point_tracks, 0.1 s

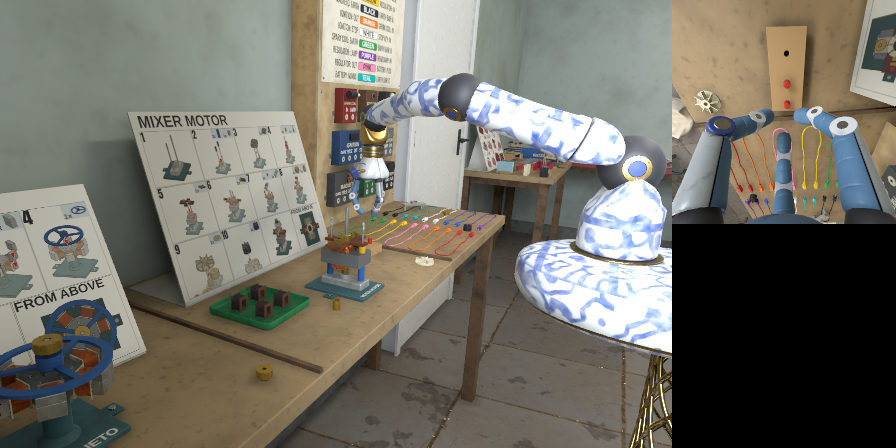R 95 -38 1340, -3 97 25, -41 -24 88, 27, tips 0 -22 146, 19 11 147, -19 11 146. Base. Camera 412, 3 -97 -25
0: (371.2, 166.2, 1.310)
1: (373.3, 211.2, 1.320)
2: (365.4, 207.6, 1.361)
3: (0.000, -0.022, 0.146)
4: (0.019, 0.011, 0.147)
5: (-0.019, 0.011, 0.146)
base: (0.000, 0.000, 0.000)

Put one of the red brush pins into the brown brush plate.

0: (371.5, 178.0, 1.332)
1: (374.0, 222.2, 1.342)
2: (365.4, 218.4, 1.382)
5: (-0.018, 0.010, 0.147)
